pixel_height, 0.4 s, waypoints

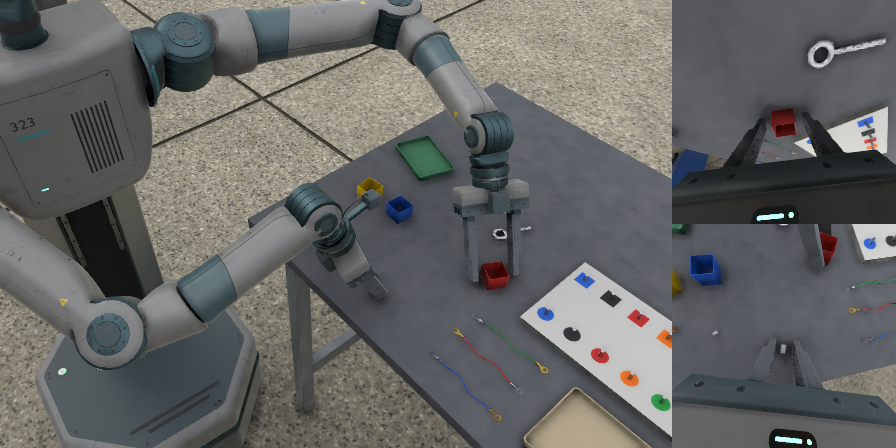R 78 895 705, 42 89 16, 36 0 -93, 30. L 302 894 736, 10 85 -52, 98 0 20, 68. Camera 915, 0 72 69, 100 -1 0

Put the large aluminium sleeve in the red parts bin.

R375283019500500500500 L493271020500500500500
